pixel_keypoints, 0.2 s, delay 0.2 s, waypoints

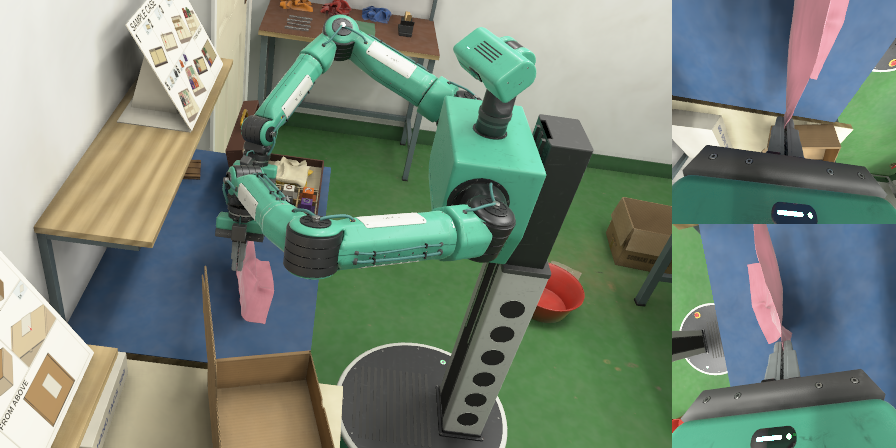R -225 -42 1724, -14 95 30, -99 -13 -4, 2. L -234 97 1544, -14 94 32, 99 13 4, 2. Base. Camera 2007, 13 -78 -61

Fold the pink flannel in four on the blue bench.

R413413504414480502403477502 L398493503400564503388562503 B500500500
